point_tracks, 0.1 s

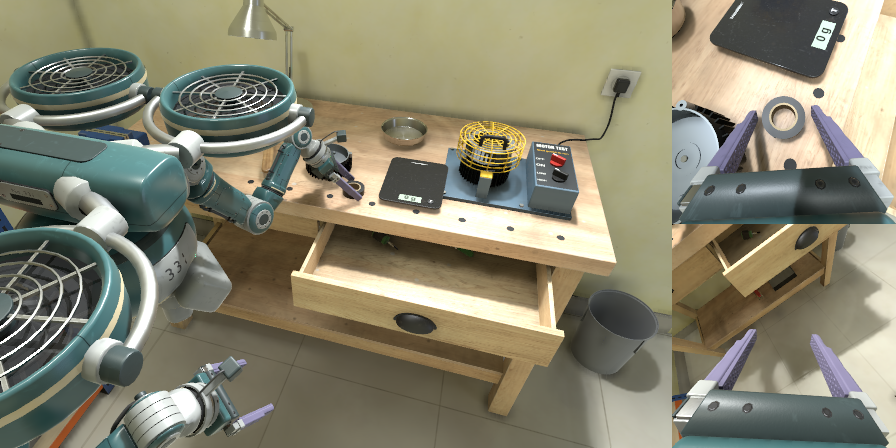R -145 284 766, 36 15 92, 59 73 -35, 80. L 49 -103 1224, 63 49 60, 19 64 -74, 79. Camera 905, 0 -75 -66
0: (208.1, 401.5, 0.656)
1: (236.6, 362.1, 0.784)
2: (266.8, 411.4, 0.748)
10: (324.6, 160.8, 1.152)
11: (356.6, 196.6, 1.187)
12: (348.6, 175.7, 1.260)

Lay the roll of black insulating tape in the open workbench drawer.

10: (324.6, 160.7, 1.152)
11: (355.0, 192.4, 1.200)
12: (350.1, 179.4, 1.246)
